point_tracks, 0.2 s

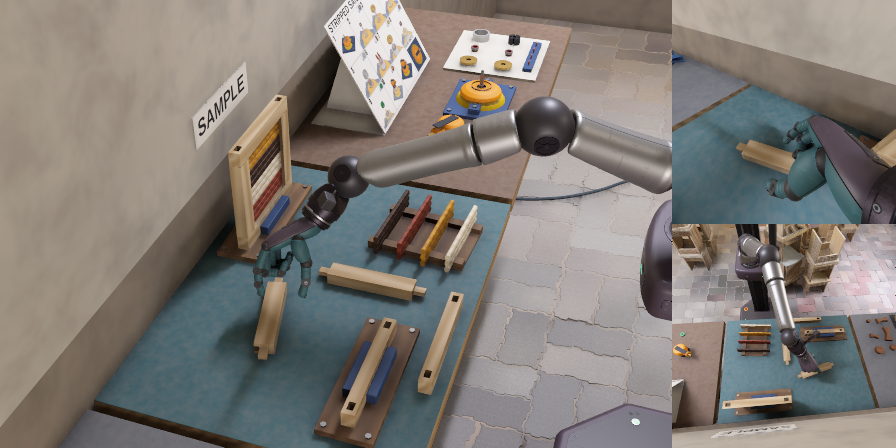R -98 118 1640, -3 99 10, -100 -4 9, 39, tips 15 10 124, 15 84 125, 6 43 74, -10 40 66, -21 39 60. Base. Camera 1999, -2 -80 -60
0: (282.5, 222.2, 1.628)
1: (297.1, 289.2, 1.637)
2: (264.6, 287.6, 1.643)
3: (0.015, 0.010, 0.124)
4: (0.015, 0.084, 0.125)
5: (0.006, 0.043, 0.074)
6: (-0.010, 0.040, 0.066)
7: (-0.021, 0.039, 0.060)
base: (0.000, 0.000, 0.000)

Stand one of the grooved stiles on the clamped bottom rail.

0: (271.2, 220.5, 1.653)
1: (286.0, 286.4, 1.662)
2: (253.9, 285.1, 1.667)
3: (0.015, 0.009, 0.124)
4: (0.016, 0.084, 0.125)
5: (0.006, 0.043, 0.075)
